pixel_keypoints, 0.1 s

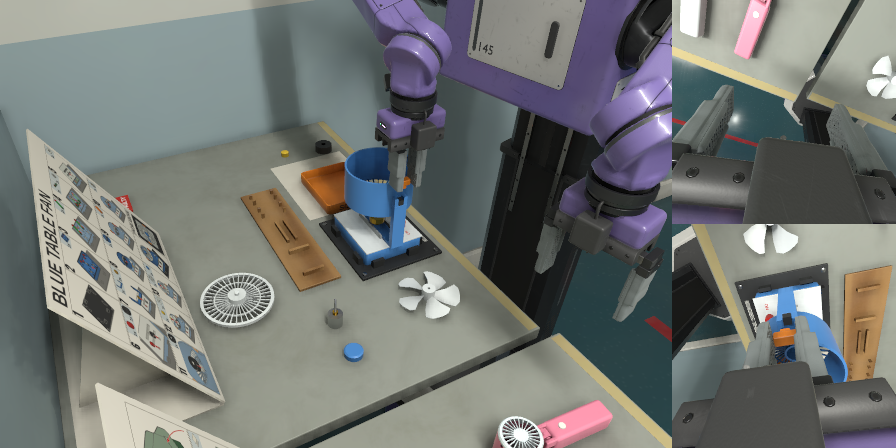R 112 -72 891, 0 79 61, -90 27 -35, 23. L 298 71 662, 0 79 61, -63 -47 61, 94. Base. Camera 668, 0 -79 -61

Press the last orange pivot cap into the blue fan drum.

R573332499573430495563435504 L775465500 B500500500
